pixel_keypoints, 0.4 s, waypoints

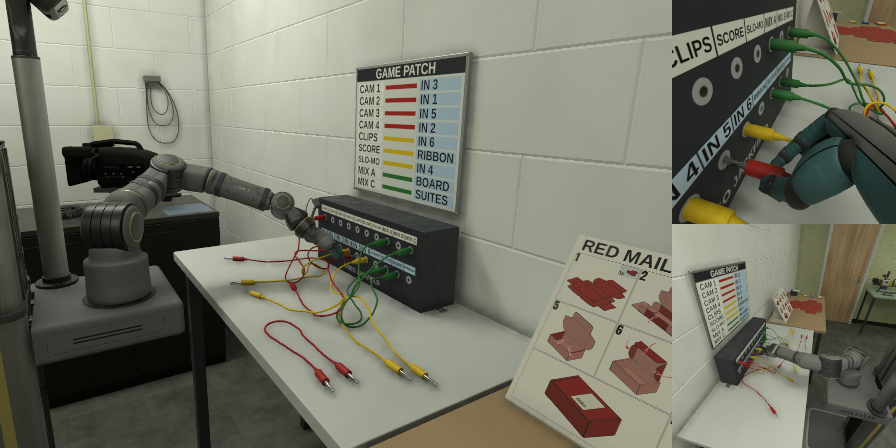R 15 92 1258, 56 65 51, 46 27 -85, 4, tips 14 26 104, 14 47 105, 5 38 53. Base. Camera 459, 1 -97 -24

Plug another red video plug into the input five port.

R480507501504546499507550504t504525490i505476487m500499501 B500500500
